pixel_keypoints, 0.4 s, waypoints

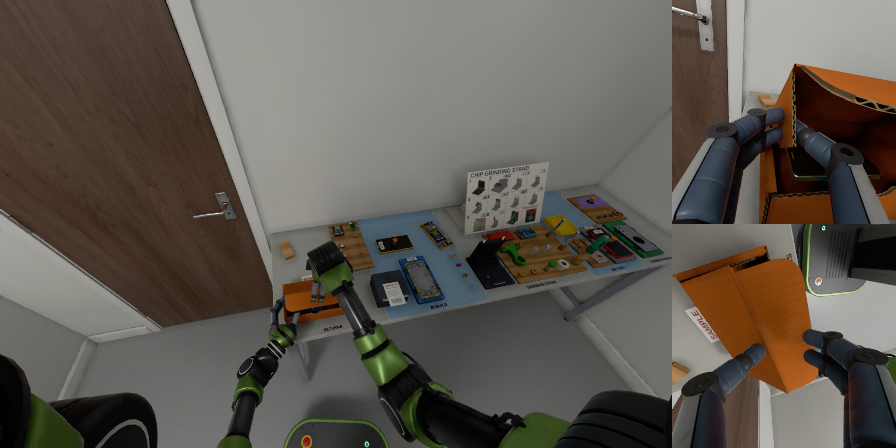R -61 217 827, -15 78 61, 2 62 -78, 38, tips 0 -28 146, 12 27 146, -12 27 147. L -175 276 894, -2 -72 69, 100 -7 -4, 0, tips 0 9 145, 12 -7 146, -12 -7 147. Base. Camera 943, 0 -68 -74

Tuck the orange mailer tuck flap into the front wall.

R476570517477586530479613531i500501500m500500500 L446666501455614500446614501t500490495i500507497m500509497 B500500500
